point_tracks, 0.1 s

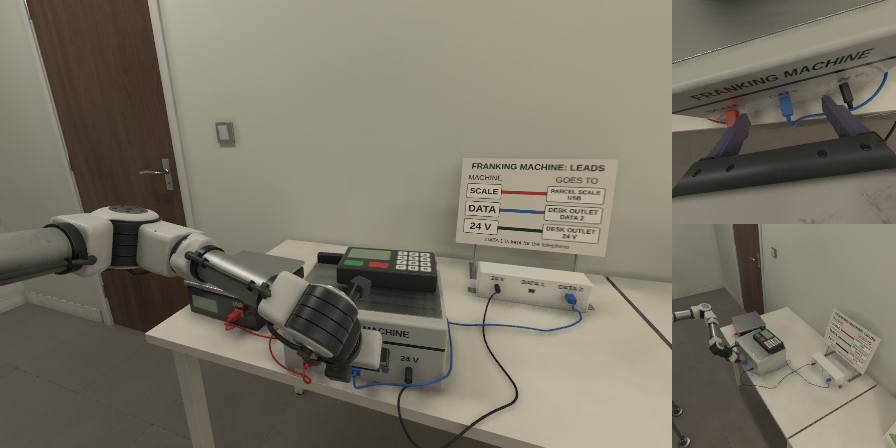R 29 234 541, 20 56 81, 96 5 -27, 100. Base. Camera 455, -2 -96 -30
0: (338.8, 341.4, 0.444)
1: (318.7, 353.4, 0.557)
2: (387.1, 364.7, 0.525)
base: (0.000, 0.000, 0.000)

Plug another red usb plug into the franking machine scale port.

0: (339.5, 339.8, 0.447)
1: (319.4, 352.1, 0.560)
2: (387.4, 363.2, 0.528)
